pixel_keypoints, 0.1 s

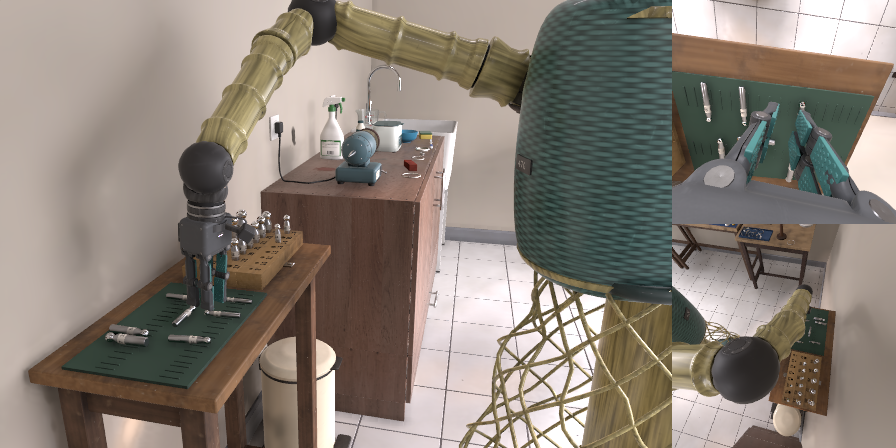R -230 125 978, -7 94 32, -40 27 -87, 25. Camera 510, 0 -95 -31

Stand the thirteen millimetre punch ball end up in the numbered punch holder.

R365527489372614490362630487
